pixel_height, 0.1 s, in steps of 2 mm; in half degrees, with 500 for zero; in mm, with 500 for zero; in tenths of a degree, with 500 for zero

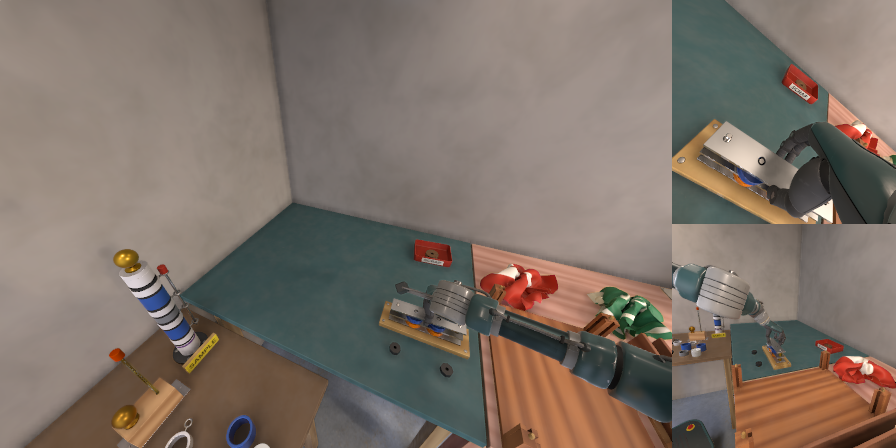R 268 595 392, 0 100 0, 41 0 91, 36, tips 15 21 124, 24 71 126, 7 71 125, -10 43 56, -22 42 51. Base. Camera 1453, 0 57 82, 100 0 0

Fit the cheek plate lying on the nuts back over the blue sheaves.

R426313428500500500485t503529492i498485496m499486495r500500500l501500501 B500500500
